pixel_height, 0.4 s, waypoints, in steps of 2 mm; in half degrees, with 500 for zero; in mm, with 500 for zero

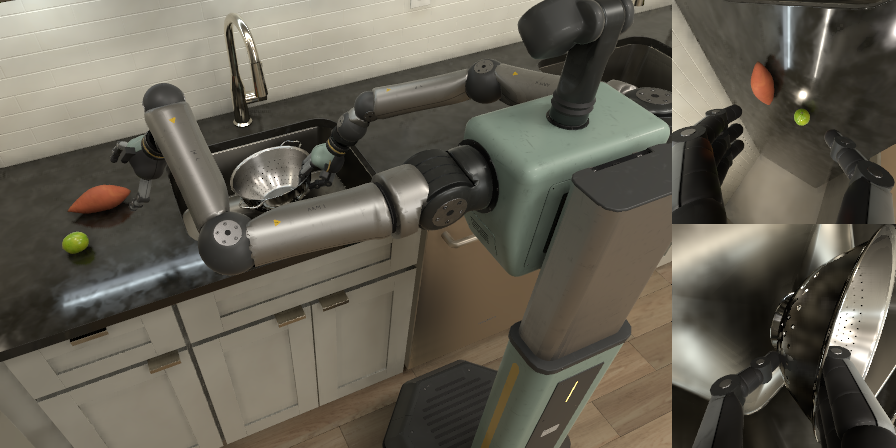R -95 1017 1191, -52 85 5, -85 -53 7, 0, tips 0 -12 144, 23 7 146, 0 3 146, -23 4 147. L -457 766 912, -61 76 22, 26 46 -85, 95, tips 0 57 145, 23 -55 147, 0 -55 147, -23 -56 147. Camera 1855, -1 70 71, 100 2 0

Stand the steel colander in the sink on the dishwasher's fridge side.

R308189407500500501500t500525486i500487493m500489495r500487493 L133189532500500500501t500500500i500500500m500500500r500500500
